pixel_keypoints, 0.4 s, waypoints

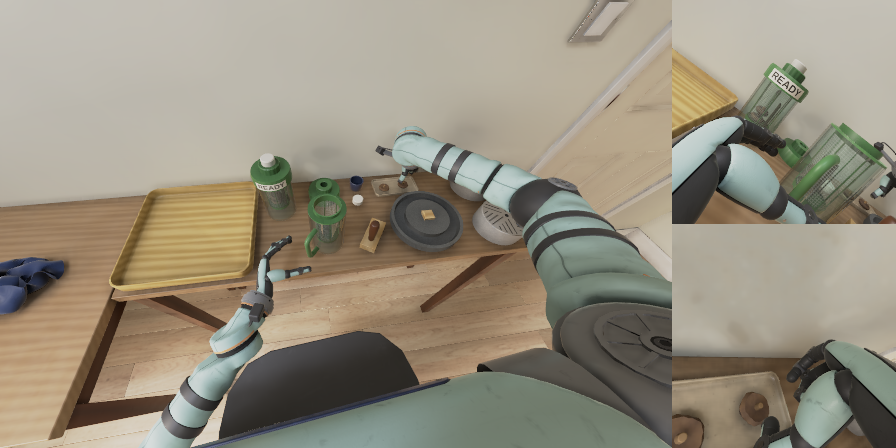R 232 -155 738, -2 57 82, 67 -60 43, 27, tips 13 12 91, 13 66 92, 5 37 62. L -91 70 518, 82 -41 40, 57 69 -46, 79, tips 13 7 104, 17 -85 106, 3 -85 105. Base. Camera 563, 2 -57 -82

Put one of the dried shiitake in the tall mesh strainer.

R576398550561447541570434545t500500500i500500500m500500500 L409583500472571497449519503t500500500i500501500m500500500 B500500500
